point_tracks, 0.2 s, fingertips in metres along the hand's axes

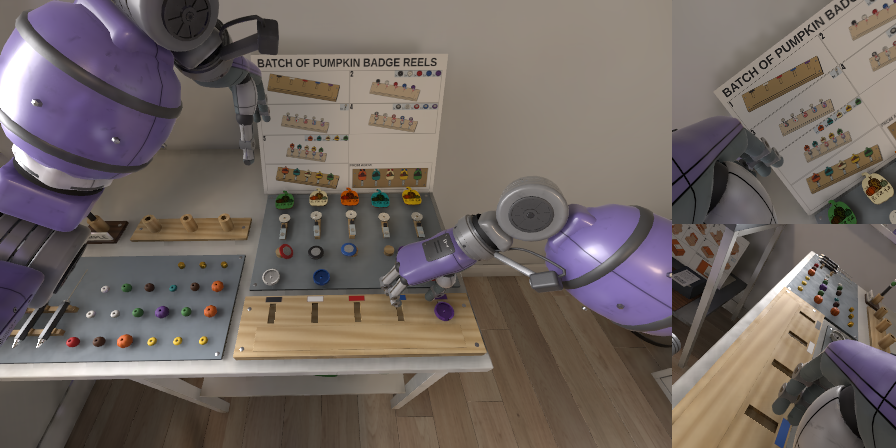R 132 122 468, 2 65 76, -100 3 -1, 40, tips 15 19 124, 24 75 126, 6 74 125, -10 40 65. L -126 -141 433, 0 65 76, 0 76 -65, 96, tips 15 12 123, 21 -106 124, 4 -106 125, -13 -107 122. Base. Head 0 50. Camera 476, 0 -64 -77
0: (430.1, 254.6, 0.377)
1: (430.5, 294.1, 0.468)
2: (394.9, 295.3, 0.468)
3 thumb: (0.015, 0.019, 0.124)
4 index: (0.024, 0.075, 0.126)
5 middle: (0.006, 0.074, 0.125)
6 ring: (-0.010, 0.040, 0.065)
10: (233.4, 45.9, 0.341)
11: (247.4, 155.1, 0.395)
12: (261.3, 114.2, 0.470)
13 thumb: (0.015, 0.012, 0.123)
14 index: (0.021, -0.106, 0.124)
15 middle: (0.004, -0.106, 0.125)
16 ring: (-0.013, -0.107, 0.122)
base: (0.000, 0.000, 0.000)
head: (0.000, 0.873)

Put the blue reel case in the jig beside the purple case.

0: (395.8, 245.8, 0.386)
1: (402.3, 285.7, 0.478)
2: (367.4, 287.2, 0.477)
4 index: (0.024, 0.075, 0.125)
6 ring: (-0.010, 0.040, 0.066)
head: (0.001, 0.873)
